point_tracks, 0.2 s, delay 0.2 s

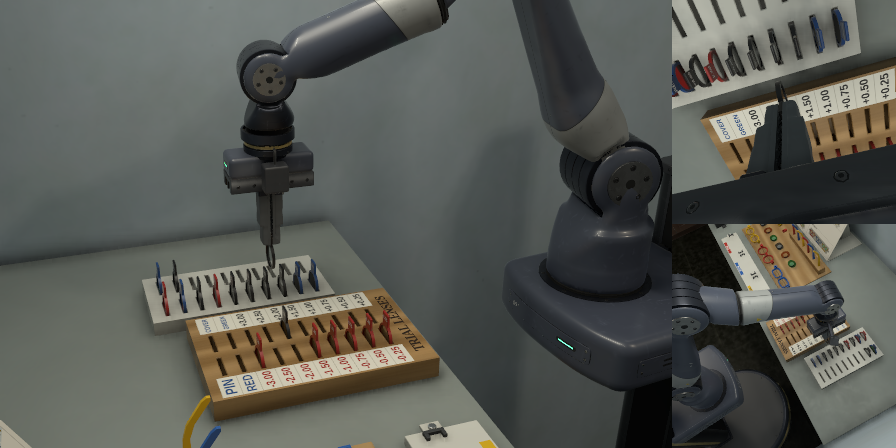R -89 14 1132, -1 91 41, 95 -12 30, 2. Camera 609, 0 -91 -41
0: (267.1, 149.6, 1.082)
1: (261.3, 234.2, 1.128)
2: (276.9, 232.2, 1.135)

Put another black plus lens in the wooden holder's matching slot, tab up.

0: (334.2, 163.3, 1.044)
1: (326.7, 250.4, 1.090)
2: (341.1, 248.3, 1.096)
